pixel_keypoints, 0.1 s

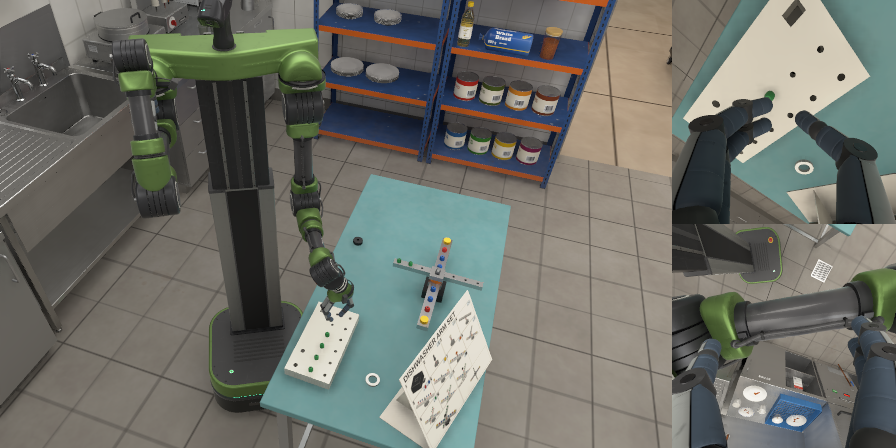R -493 -274 1448, -3 73 68, 16 67 -72, 126, tips 0 -75 146, 12 74 147, -12 74 147. L -1 310 1840, -14 76 64, 92 -13 36, 23, tips 0 20 146, 12 -20 146, -12 -20 146. Base. Camera 2451, 3 -74 -68

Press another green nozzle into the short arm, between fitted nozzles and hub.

R309287500 L496615503497646503486651504t500500500i500500500m500500500 B500500500
